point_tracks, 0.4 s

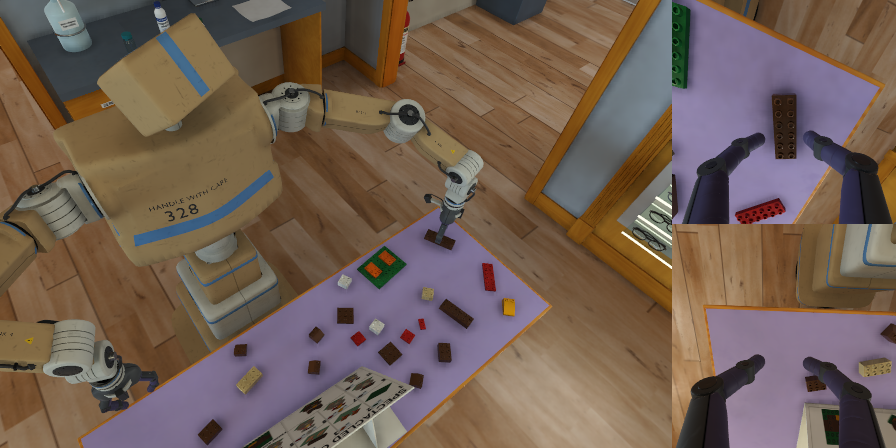R -448 388 946, -2 60 80, 80 -47 37, 43, tips 0 -30 146, 0 30 147. L 340 28 1346, -2 60 80, 47 -70 54, 43, tips 0 30 146, 0 -30 147. Base. Camera 1861, 2 -60 -80
0: (114.6, 379.4, 0.849)
1: (122.1, 404.1, 0.934)
2: (149.6, 386.6, 0.958)
3: (0.000, -0.030, 0.146)
4: (0.000, 0.030, 0.147)
10: (450.2, 208.0, 1.250)
11: (444.5, 224.6, 1.363)
12: (437.9, 238.7, 1.329)
13: (0.000, 0.030, 0.146)
14: (0.000, -0.030, 0.147)
base: (0.000, 0.000, 0.000)

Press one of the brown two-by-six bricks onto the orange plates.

0: (114.5, 379.4, 0.849)
1: (122.0, 404.2, 0.934)
2: (149.7, 386.5, 0.958)
10: (449.4, 210.7, 1.262)
11: (443.9, 227.0, 1.375)
12: (437.2, 241.0, 1.341)
13: (0.000, 0.031, 0.146)
